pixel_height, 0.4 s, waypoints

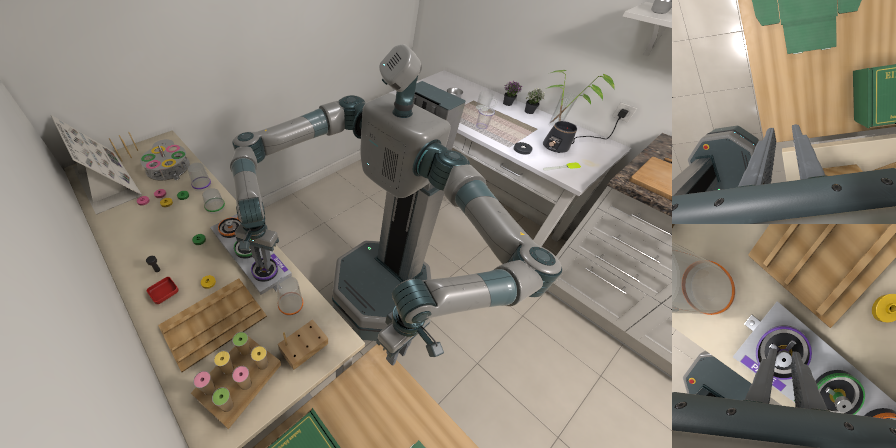R -251 983 743, 0 100 0, -94 0 33, 24. L 156 872 372, -1 100 0, -77 0 -64, 27. Base. Camera 1048, 0 72 69, 100 0 0

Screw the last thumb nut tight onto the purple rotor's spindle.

R262263064500622500494 L395354176500500500500 B500500500
